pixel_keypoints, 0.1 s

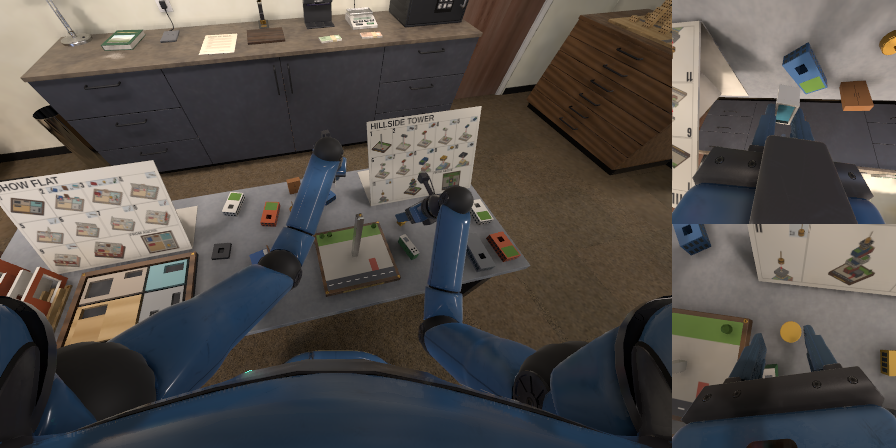R 237 -34 812, -26 10 96, 86 -43 27, 54. L -14 -168 846, 3 7 100, -100 -3 3, 25. Base. Head 0 56. Camera 740, 0 -56 -83

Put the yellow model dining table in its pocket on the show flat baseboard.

R590473531559488525576474527 L479407493479424493484424495 B500500500
